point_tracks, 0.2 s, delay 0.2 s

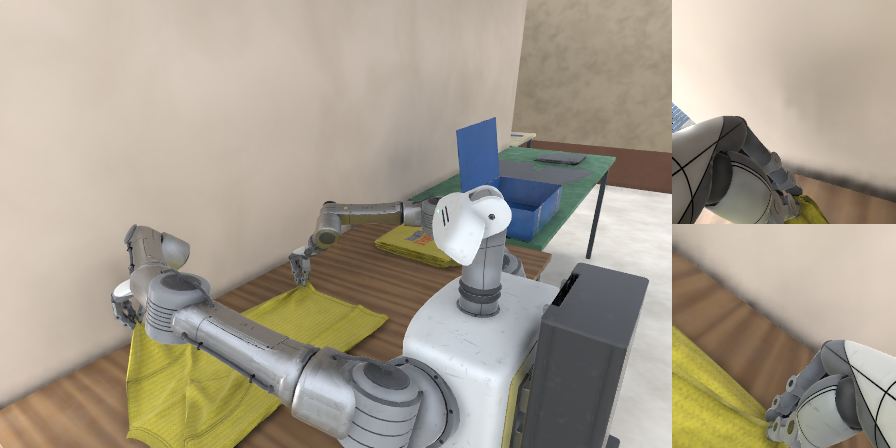R -113 189 1439, 2 93 37, -77 -22 60, 0, tips 17 43 135, 26 55 136, 9 56 136, -11 51 131. L -526 247 1142, -7 90 43, 98 -1 19, 0, tips 17 -42 134, 25 -55 136, 6 -54 136, -11 -51 132. Base. Camera 741, -2 -93 -36
0: (298.9, 247.1, 1.395)
1: (303.0, 281.2, 1.433)
2: (298.7, 279.4, 1.445)
3: (0.017, 0.043, 0.135)
4: (0.026, 0.055, 0.136)
5: (0.009, 0.056, 0.136)
6: (-0.011, 0.051, 0.131)
10: (128.1, 278.7, 1.090)
11: (138.3, 317.2, 1.144)
12: (130.1, 317.7, 1.140)
13: (0.017, -0.042, 0.134)
14: (0.025, -0.055, 0.136)
15: (0.006, -0.054, 0.136)
16: (-0.011, -0.051, 0.132)
base: (0.000, 0.000, 0.000)

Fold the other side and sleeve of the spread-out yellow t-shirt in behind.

0: (300.3, 244.2, 1.387)
1: (304.5, 278.5, 1.425)
2: (300.0, 276.7, 1.437)
3: (0.022, 0.080, 0.116)
4: (0.019, 0.034, 0.125)
5: (0.006, 0.044, 0.130)
6: (-0.011, 0.052, 0.131)
10: (127.3, 267.8, 1.064)
11: (137.2, 307.6, 1.118)
12: (129.1, 307.4, 1.116)
13: (0.022, -0.077, 0.117)
14: (0.019, -0.033, 0.125)
15: (0.006, -0.043, 0.130)
